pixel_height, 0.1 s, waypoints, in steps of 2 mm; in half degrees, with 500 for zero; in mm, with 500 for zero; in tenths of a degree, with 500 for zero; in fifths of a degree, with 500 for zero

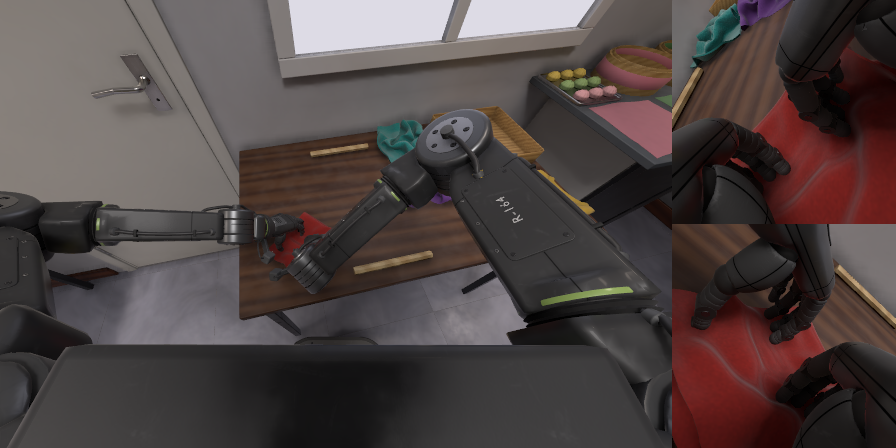R -60 562 244, 0 100 0, -5 0 100, 51, tips 13 10 105, 18 70 105, 3 77 105, -10 73 102, -23 74 91. L -127 562 298, 0 100 1, -68 0 -73, 60, tips 13 -4 105, 17 -74 106, 4 -79 105, -11 -74 102, -23 -74 92. Base. Head 0 58. Camera 1336, 0 85 53, 100 0 0

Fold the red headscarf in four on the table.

R313257386500501500487t500509499i500495500m500494500r500494500l500494500 L290240385500501499472t501480499i500509500m500506500r500503500l500502500 B500500500 E500500
